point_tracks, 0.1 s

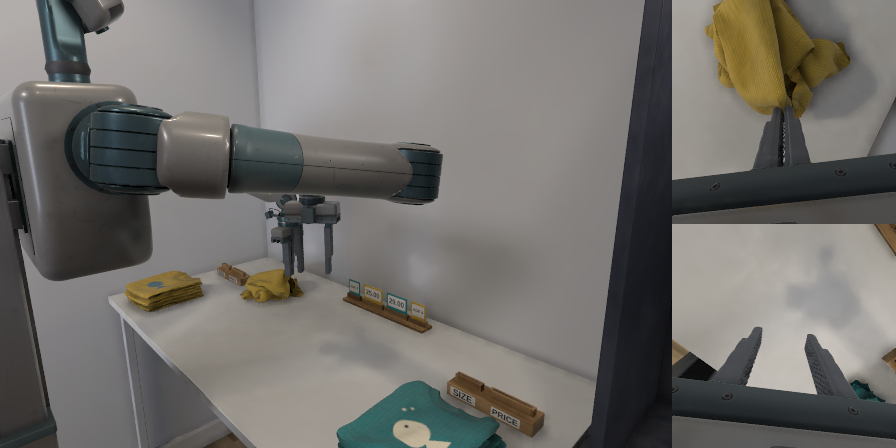R -53 109 1077, 2 98 22, 97 3 -23, 60. L -162 166 1503, 2 97 22, 47 -21 86, 3. Base. Camera 582, -2 -97 -22
0: (311.8, 219.7, 1.051)
1: (298.4, 265.9, 1.086)
2: (329.1, 267.4, 1.068)
10: (286.9, 237.3, 1.476)
11: (290.3, 269.6, 1.513)
12: (286.5, 271.7, 1.493)
base: (0.000, 0.000, 0.000)

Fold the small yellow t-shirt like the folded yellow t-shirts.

0: (311.8, 219.7, 1.051)
1: (298.3, 265.9, 1.086)
2: (329.1, 267.4, 1.068)
10: (286.0, 227.4, 1.465)
11: (289.6, 260.1, 1.503)
12: (285.4, 262.1, 1.481)
